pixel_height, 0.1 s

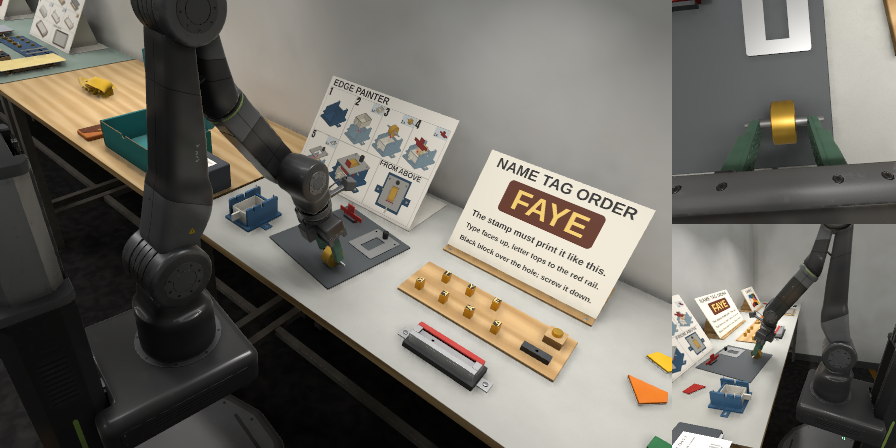R 34 664 862, 28 93 23, 63 0 -77, 48. Camera 714, 4 57 82, 100 -7 0

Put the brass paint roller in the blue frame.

R330249049500500500500
